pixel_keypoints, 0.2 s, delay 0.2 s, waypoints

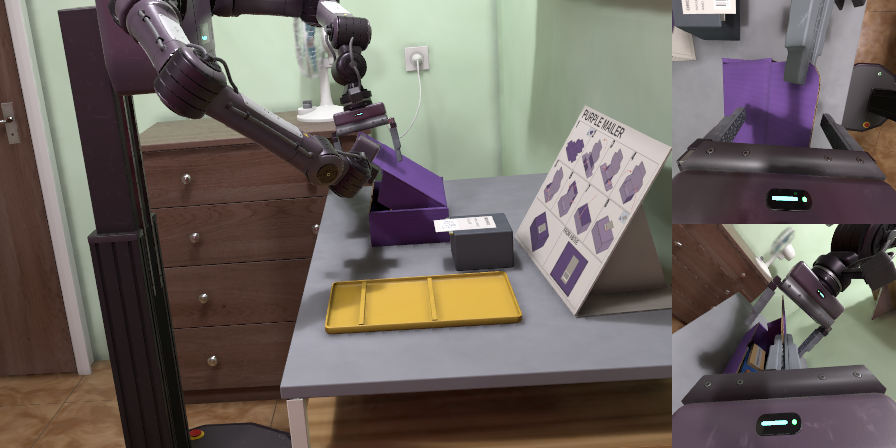R 56 -140 1758, 16 -24 96, 48 -83 -29, 2. L 77 -132 1823, 24 97 6, -96 23 14, 109. Base. Camera 567, -9 -95 -29

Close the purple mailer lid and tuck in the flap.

R518414500524403499527394500 L522332501507423501564401501 B500500500
